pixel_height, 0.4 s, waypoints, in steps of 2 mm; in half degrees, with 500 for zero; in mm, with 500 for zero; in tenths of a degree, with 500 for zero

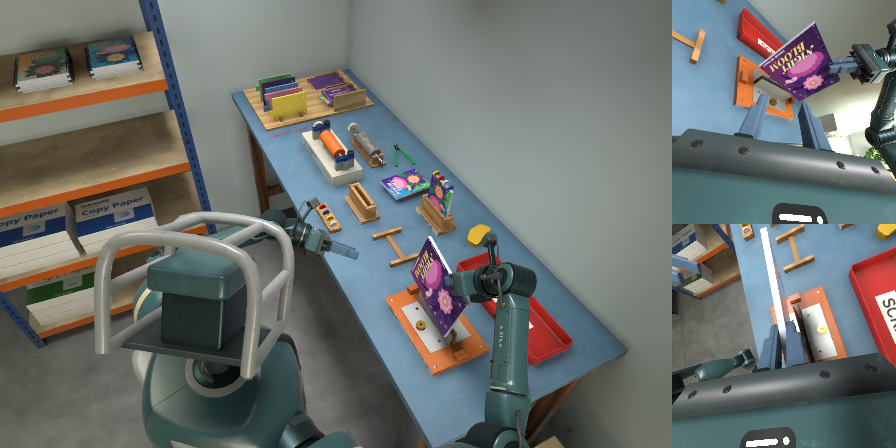R 273 848 664, -33 74 59, 93 15 32, 8. L 42 868 767, 93 35 -12, 13 -60 -79, 41. Base. Camera 1898, 0 71 71, 100 0 0

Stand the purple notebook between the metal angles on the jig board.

R451282516496492480493 L334231525545487550500 B500500500
